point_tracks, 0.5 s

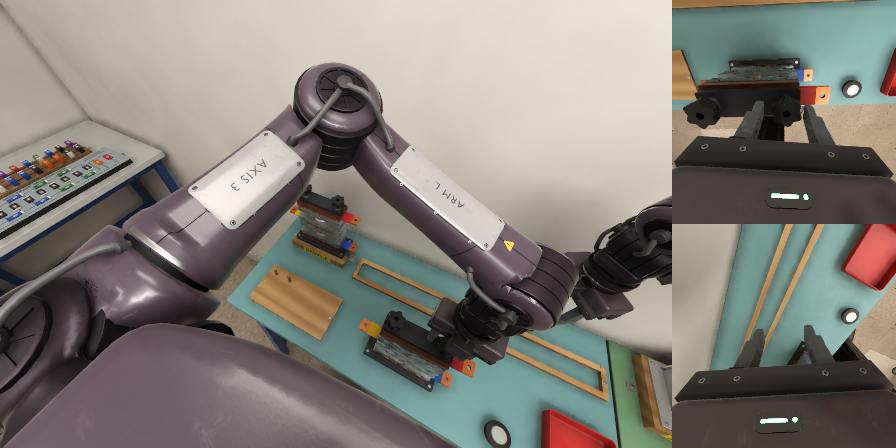R 450 168 525, 0 63 77, 2 77 -63, 52. L 223 241 505, 0 64 77, 81 45 -38, 52. Base. Camera 779, 0 -64 -77
0: (597.9, 276.9, 0.433)
1: (542.2, 287.9, 0.548)
2: (561.7, 321.6, 0.503)
10: (471.1, 323.7, 0.413)
11: (464.4, 355.2, 0.491)
12: (429.4, 332.6, 0.518)
base: (0.000, 0.000, 0.000)

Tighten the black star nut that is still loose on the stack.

0: (598.1, 276.9, 0.433)
1: (542.3, 287.9, 0.548)
2: (561.8, 321.7, 0.503)
10: (471.1, 323.7, 0.412)
11: (461.3, 337.2, 0.512)
12: (430.9, 350.4, 0.497)
